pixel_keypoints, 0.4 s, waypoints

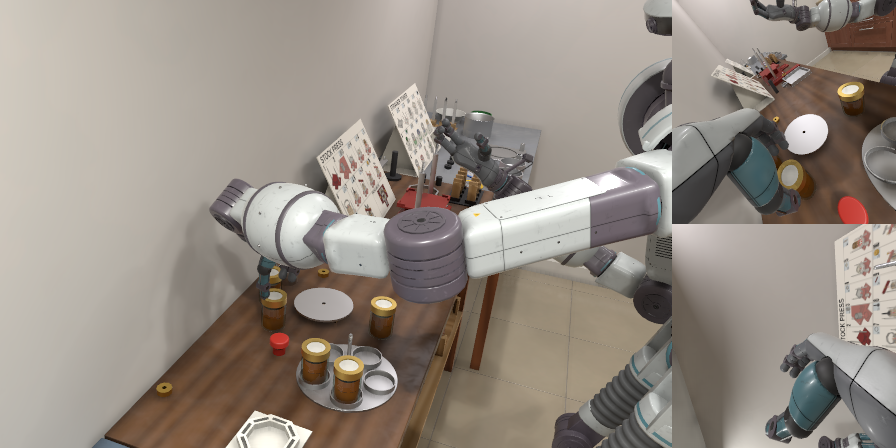R 319 -232 1622, -40 -43 -81, -76 -34 55, 80, tips 21 7 153, 33 108 155, 9 108 155. L -132 129 1419, -6 90 43, -46 36 -81, 70, tips 21 -13 153, 34 -104 154, 9 -104 154. Base. Camera 862, 7 -90 -43

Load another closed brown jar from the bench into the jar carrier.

R634399499640370500608356498t499500500i500499500m500501500 L441515504427600502451572506t500500500i500499500 B500500500
